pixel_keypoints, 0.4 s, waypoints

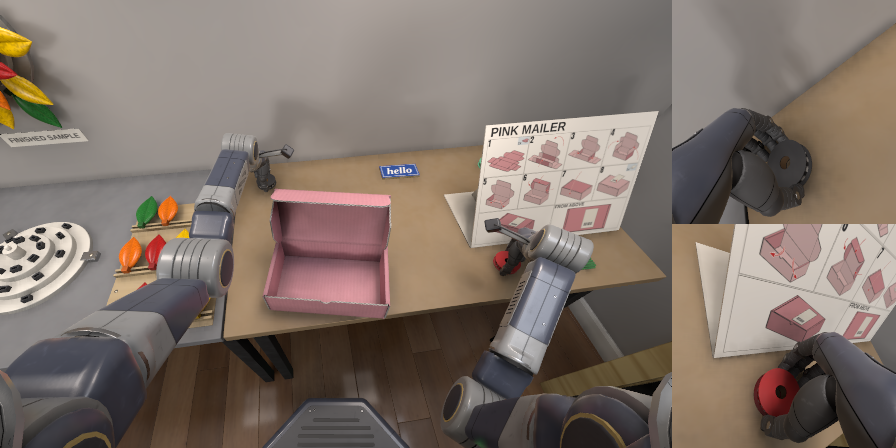R 423 88 706, 0 61 79, 56 -65 51, 52, tips 15 9 125, 21 77 126, 4 76 126, -13 70 121, -28 90 109. L -213 -130 876, 0 61 79, 13 78 -61, 48, tips 15 -18 124, 21 -82 125, 4 -79 125, -13 -75 121, -28 -90 109. Base. Head 0 52. Camera 1431, 0 -61 -79

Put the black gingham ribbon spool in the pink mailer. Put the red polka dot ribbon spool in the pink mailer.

R706494455674553468680529456t501515499i500492498m500493499r500500500l500500500 L418371465427432474428414465t501489498i500508499m500506499r500501500l500500500 B500500500
